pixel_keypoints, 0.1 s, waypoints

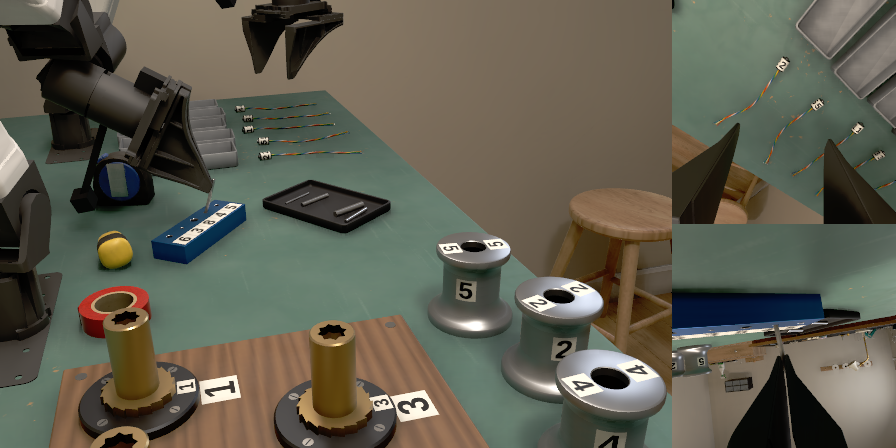R -157 -47 794, 87 41 27, -11 -37 92, 4. L -95 -236 1030, 5 91 41, -70 -26 67, 75. Camera 329, -3 -92 -40

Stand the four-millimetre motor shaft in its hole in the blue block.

R260373499358445501360436496 L430146499418262500458272499
